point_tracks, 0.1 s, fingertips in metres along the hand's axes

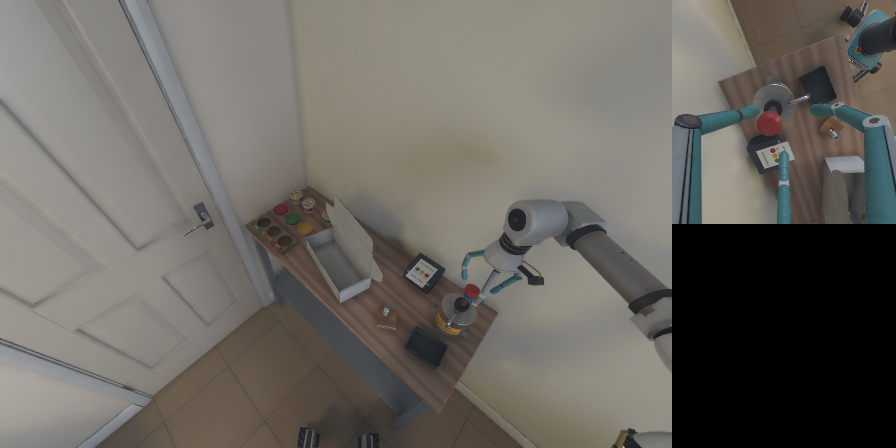R 404 188 748, 0 68 73, -100 -6 5, 78, tips 0 -43 200, 40 23 200, -40 23 200. Base. Camera 975, -1 -68 -74
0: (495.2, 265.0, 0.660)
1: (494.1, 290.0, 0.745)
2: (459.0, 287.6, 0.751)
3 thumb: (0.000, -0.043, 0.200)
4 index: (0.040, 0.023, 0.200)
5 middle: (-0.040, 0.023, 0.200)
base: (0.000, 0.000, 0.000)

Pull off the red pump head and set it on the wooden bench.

0: (493.2, 262.1, 0.691)
1: (490.4, 286.0, 0.776)
2: (460.6, 284.0, 0.781)
3 thumb: (0.000, -0.038, 0.200)
4 index: (0.036, 0.020, 0.200)
5 middle: (-0.036, 0.020, 0.200)
